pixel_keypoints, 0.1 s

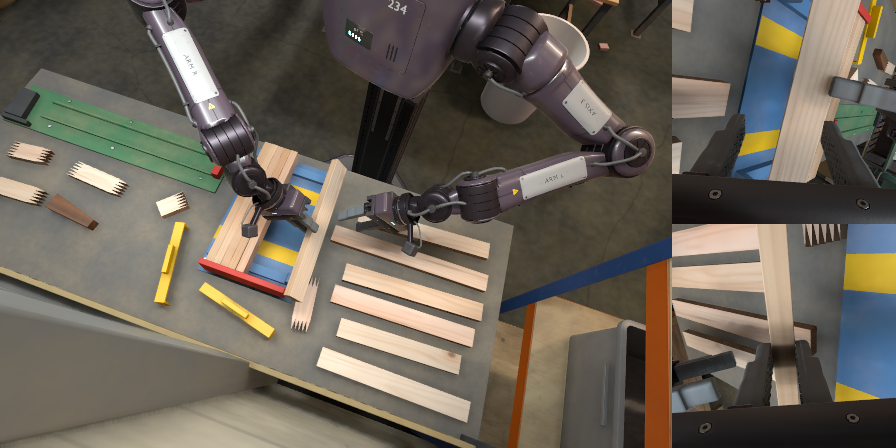R -63 7 851, 53 48 70, -80 1 60, 18. L 38 -6 855, -80 17 58, -60 -35 -72, 62. Base. Camera 933, 6 -38 -92

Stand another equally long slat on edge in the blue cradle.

R436454497469496514462496499 L564465497512488508533498499 B500500500
